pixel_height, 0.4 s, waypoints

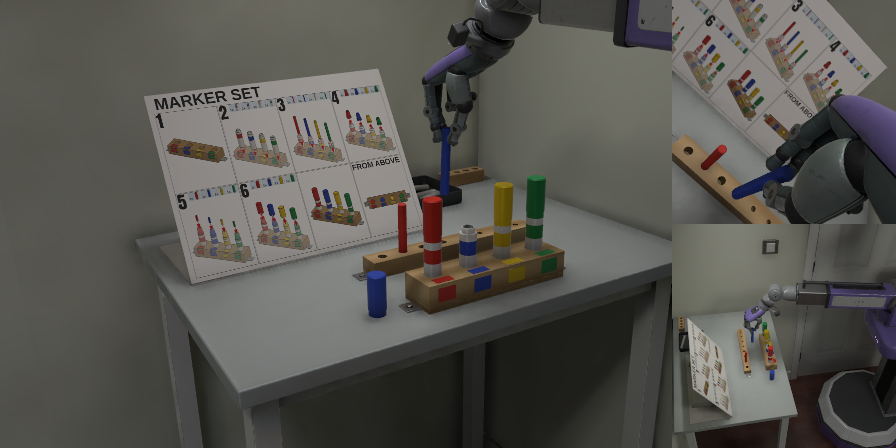R 146 218 982, 0 100 1, -56 -1 83, 6, tips 15 36 122, 24 57 121, 7 57 123, -8 30 72, -17 31 65. Base. Camera 425, -2 33 94, 100 5 0

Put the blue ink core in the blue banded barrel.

R469151200500500500494t500504499i500498499m500498499r500500499l501500501 B500500500
